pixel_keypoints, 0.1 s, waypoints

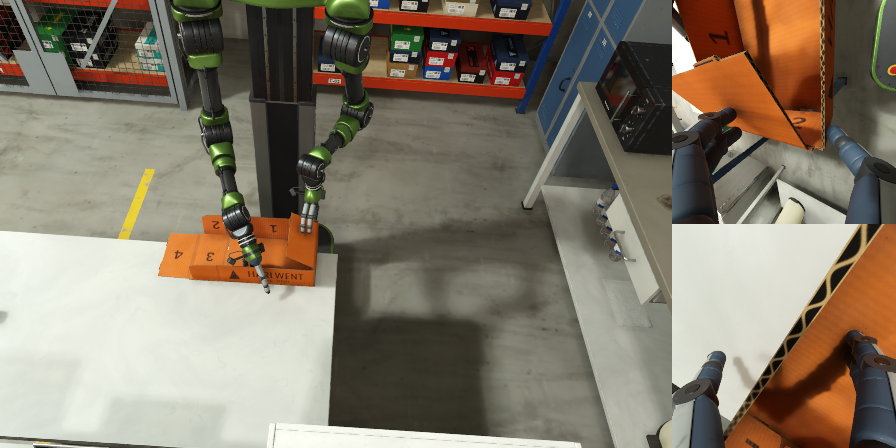R -275 187 1790, 8 78 62, -54 -49 69, 126, tips 0 -75 146, 12 74 147, -12 73 146. L -91 3 1837, -10 95 30, 22 -27 94, 96, tips 0 56 146, 12 -59 147, -12 -55 147. Base. Camera 2354, 5 -63 -77

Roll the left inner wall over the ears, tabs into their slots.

R415541507432595505414563506t500499500i500495502m500499500 L477462496477503492468514504t500493500i500506501m500504500 B500500500
